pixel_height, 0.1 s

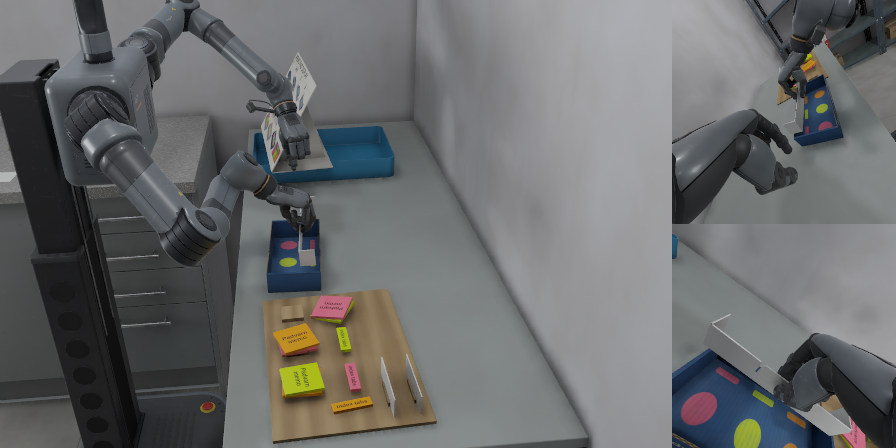R -110 807 1493, 14 99 7, 99 -15 4, 0, tips 17 38 123, 24 52 124, 6 52 124, -13 42 57. L -138 737 1737, 4 100 -7, -46 9 88, 10, tips 17 -28 124, 25 -65 125, 6 -44 75, -13 -40 67. Base. Camera 909, -1 47 88, 100 3 0

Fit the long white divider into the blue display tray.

R300228095499499505500t502514495i499491496m500494497r500499501 L293162171500500500501t500500500i500500500m500500501r500499500
